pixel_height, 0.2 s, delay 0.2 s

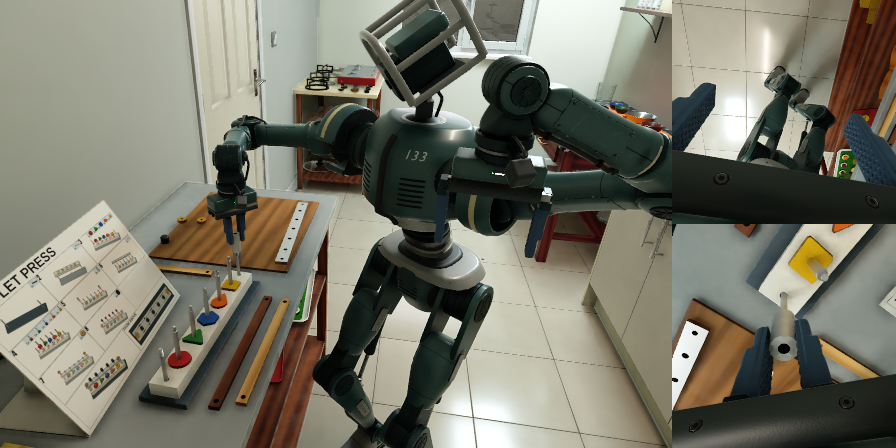R -236 582 1023, 0 100 0, -78 0 -63, 20. L 213 316 564, 0 100 0, -96 0 29, 110. Base. Camera 740, 1 47 88, 100 -3 0

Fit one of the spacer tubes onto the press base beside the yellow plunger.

R235240148500500500480 L483239424 B500500500
